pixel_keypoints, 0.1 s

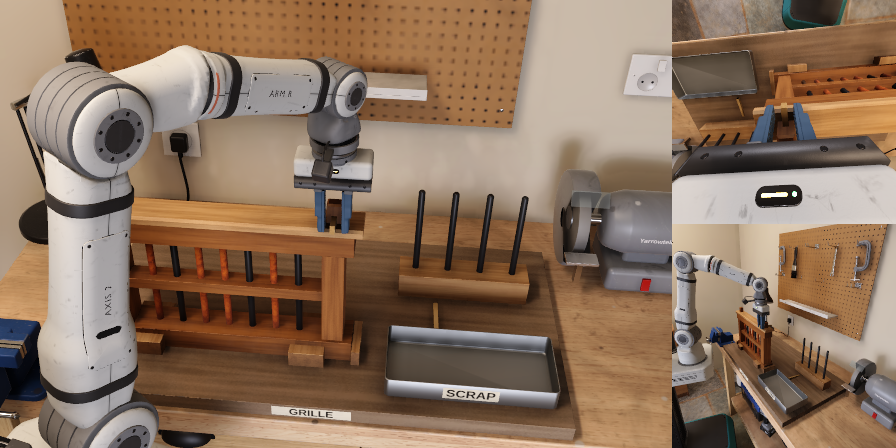R -4 -1 1176, -1 81 58, -100 -6 7, 25. Camera 1001, 1 -81 -58

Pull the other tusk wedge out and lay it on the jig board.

R497395500503497501490497499
